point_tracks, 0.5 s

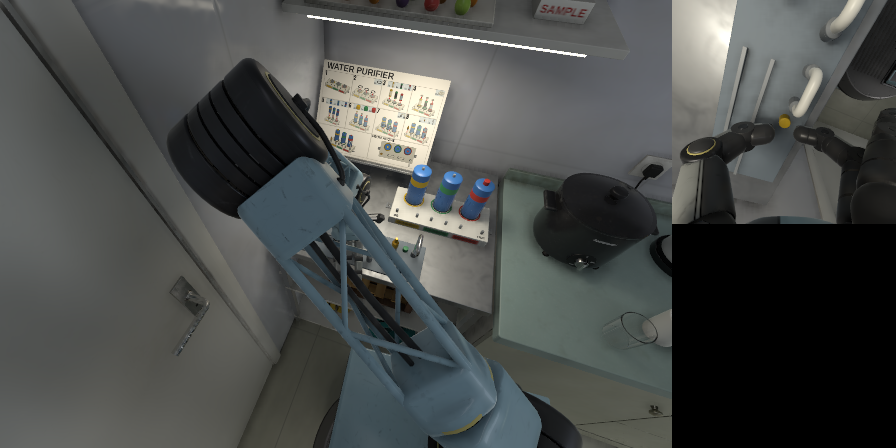R 34 69 974, 0 59 81, 0 81 -59, 22, tips 0 -24 158, 30 122 159, 0 22 161, -30 124 157. Base. Camera 1673, 0 -59 -81
0: (347.0, 222.5, 0.877)
1: (345.7, 239.2, 0.986)
2: (346.0, 250.5, 0.961)
3: (0.000, -0.024, 0.158)
4: (0.030, 0.122, 0.159)
5: (0.000, 0.022, 0.161)
6: (-0.030, 0.124, 0.157)
base: (0.000, 0.000, 0.000)

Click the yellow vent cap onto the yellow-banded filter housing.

0: (346.5, 226.0, 0.887)
1: (345.3, 242.2, 0.997)
2: (345.6, 253.4, 0.972)
4: (0.030, 0.125, 0.157)
5: (0.000, 0.022, 0.160)
6: (-0.030, 0.124, 0.158)
